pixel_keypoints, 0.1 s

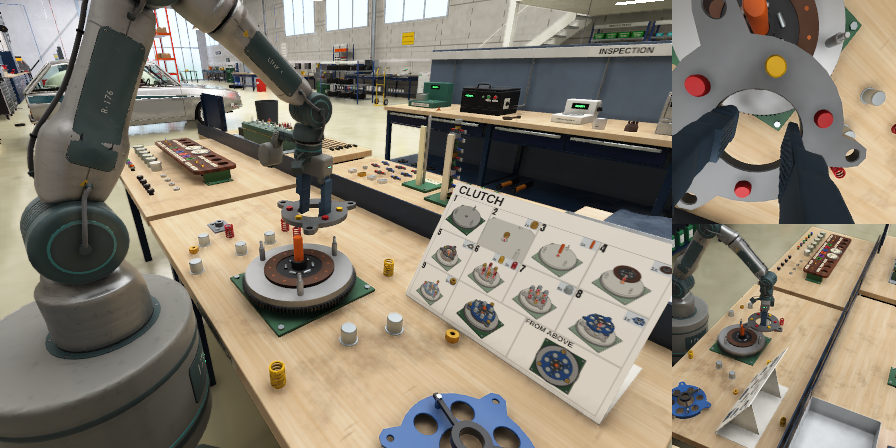R -77 -40 896, -8 88 46, -83 -31 45, 48. Base. Camera 494, -1 -91 -42

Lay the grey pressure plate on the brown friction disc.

R463410451481489443445472461 B500500500
